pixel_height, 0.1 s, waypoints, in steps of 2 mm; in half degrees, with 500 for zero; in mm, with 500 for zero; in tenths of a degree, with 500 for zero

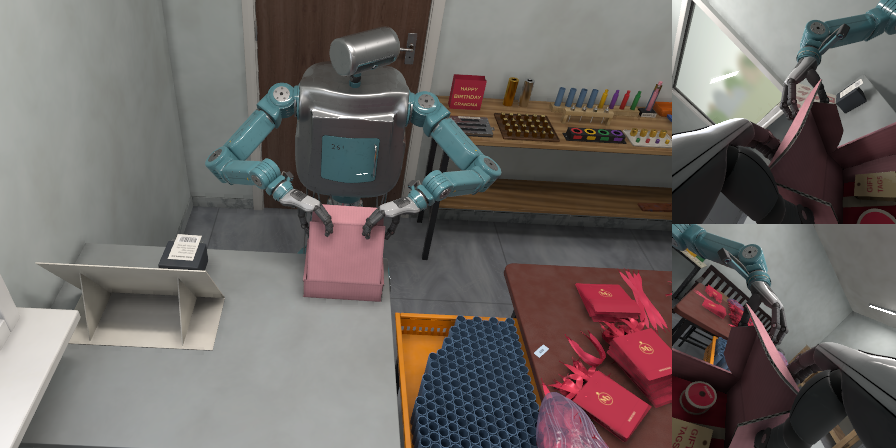R 1 1052 1221, 37 89 -25, 74 -45 -50, 64, tips 14 7 124, 21 86 125, 4 86 125. L 170 1052 1213, -39 89 -22, 79 45 43, 66, tips 14 -6 124, 21 -87 125, 4 -87 125. Base. Camera 2041, 3 64 77, 100 -5 0

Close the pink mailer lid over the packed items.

R318233469500499499494t501503500i500496500m500498500 L374237469500501501497t502496501i500500500m499500500 B500500500
